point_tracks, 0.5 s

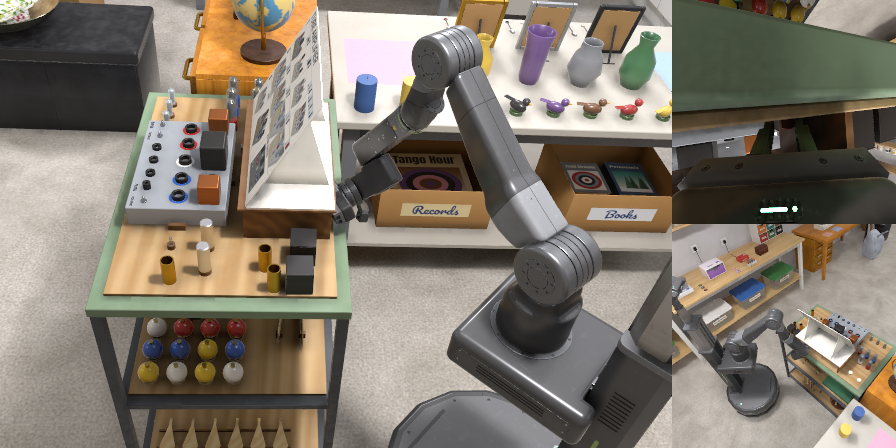R -87 -5 1529, -87 48 -8, 42 64 -65, 28. Base. Camera 1068, 7 -73 -68
0: (342.8, 195.5, 1.539)
1: (293.2, 214.1, 1.544)
2: (301.2, 227.4, 1.513)
base: (0.000, 0.000, 0.000)

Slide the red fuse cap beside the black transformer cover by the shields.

0: (342.5, 195.5, 1.539)
1: (294.7, 216.9, 1.537)
2: (299.2, 224.4, 1.520)
